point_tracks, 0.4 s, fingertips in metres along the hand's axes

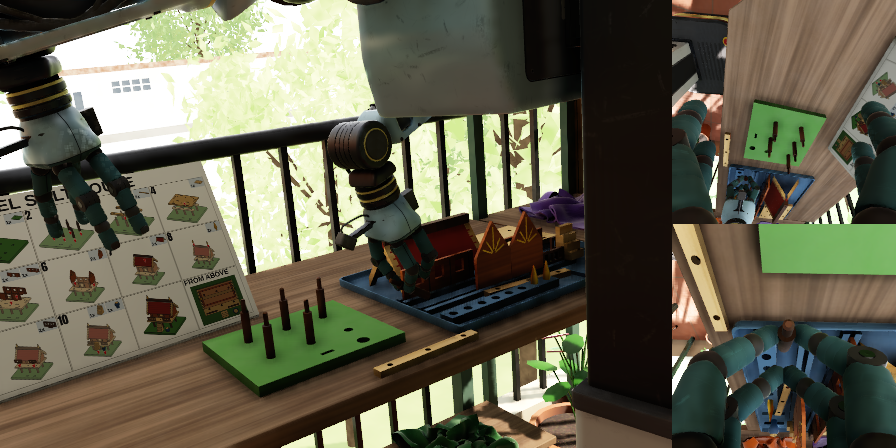R 114 79 978, 37 85 38, -55 -13 82, 7, tips 18 -10 131, 19 14 132, -19 5 130, -19 -6 130. L -273 2 737, 25 89 37, -73 -8 68, 112, tips 19 66 131, 19 -66 131, -19 -66 131, -19 66 131. Base. Camera 398, -11 -97 -23
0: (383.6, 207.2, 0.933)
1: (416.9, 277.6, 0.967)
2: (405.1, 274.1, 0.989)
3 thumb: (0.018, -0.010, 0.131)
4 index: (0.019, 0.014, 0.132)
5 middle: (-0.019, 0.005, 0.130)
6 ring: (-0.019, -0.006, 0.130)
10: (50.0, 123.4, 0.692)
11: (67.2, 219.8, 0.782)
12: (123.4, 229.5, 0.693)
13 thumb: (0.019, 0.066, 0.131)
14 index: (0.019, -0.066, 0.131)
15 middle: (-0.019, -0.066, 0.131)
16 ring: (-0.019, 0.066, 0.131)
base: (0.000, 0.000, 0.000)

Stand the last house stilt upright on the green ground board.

0: (385.7, 201.3, 0.984)
1: (372.7, 280.3, 0.973)
2: (364.1, 277.9, 0.989)
3 thumb: (0.018, 0.003, 0.125)
4 index: (0.019, -0.008, 0.122)
5 middle: (-0.019, -0.011, 0.121)
6 ring: (-0.019, 0.011, 0.121)
10: (50.7, 123.1, 0.693)
11: (67.7, 219.6, 0.782)
12: (123.7, 229.3, 0.693)
